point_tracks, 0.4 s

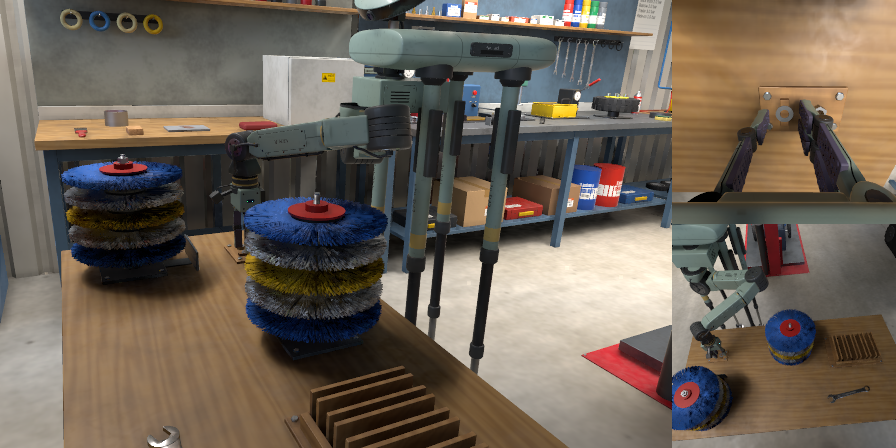R -226 47 1328, -4 95 31, -45 -29 85, 38. Base. Camera 502, 4 -95 -31
0: (244.3, 195.8, 1.291)
1: (248.7, 245.6, 1.304)
2: (241.7, 238.2, 1.353)
base: (0.000, 0.000, 0.000)

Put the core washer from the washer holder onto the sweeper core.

0: (244.5, 199.5, 1.294)
1: (247.7, 248.1, 1.314)
2: (242.8, 242.8, 1.348)
